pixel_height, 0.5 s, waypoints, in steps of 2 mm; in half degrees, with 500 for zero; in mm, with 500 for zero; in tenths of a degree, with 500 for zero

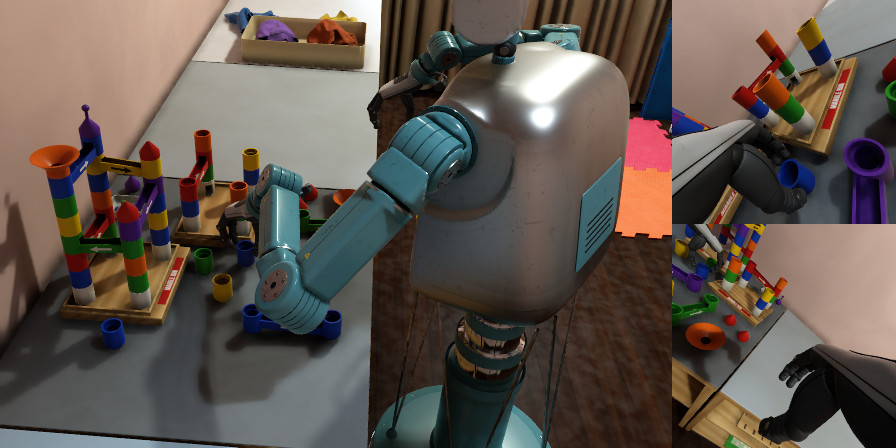R 169 764 1553, 0 100 0, -99 0 16, 57, tips 15 11 124, 21 82 126, 4 83 126. L -156 874 1178, 0 100 0, 83 0 -56, 45, tips 15 -17 124, 21 -77 126, 4 -78 125. Base. Camera 1663, 2 57 82, 100 -4 0

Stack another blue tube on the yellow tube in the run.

R390123449500500500501t500499500i500500500m500500500 L244250387500500500485t500494500i500510500m500508500 B500500500
